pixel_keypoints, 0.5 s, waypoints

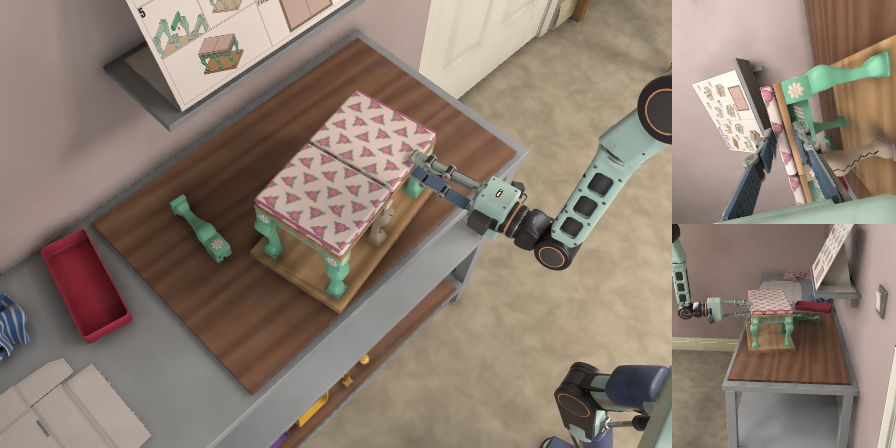R 155 -104 1220, -82 -50 28, -2 52 85, 32. Base. Camera 1966, 2 -52 -85

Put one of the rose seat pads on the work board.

R641455490584403501583413479 B500500500
